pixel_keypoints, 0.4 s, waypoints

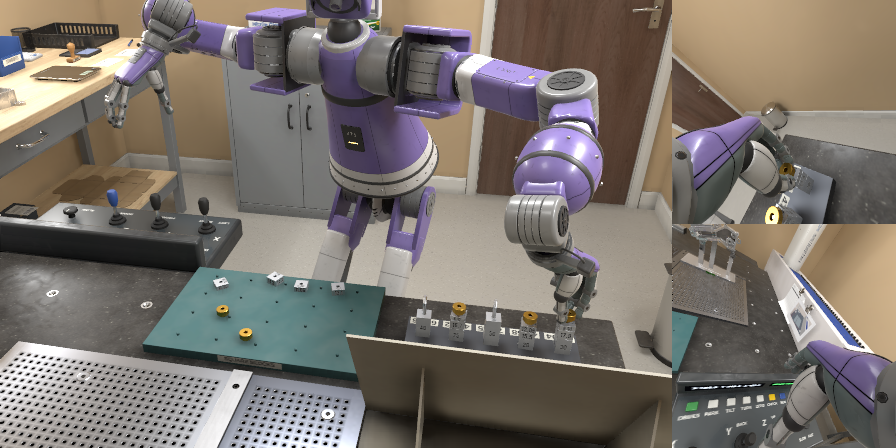R -403 -228 1294, 1 88 48, -73 34 -59, 96, tips 15 -12 123, 21 106 124, 4 106 125, -13 107 122. L 364 138 965, 2 87 49, -79 31 -53, 13, tips 15 -33 125, 24 -61 126, 6 -61 125, -10 -43 56. Camera 695, -1 -87 -48

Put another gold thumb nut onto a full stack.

R299252500 L744530503724627512737628492t502484495i498508497m499507496r500501500
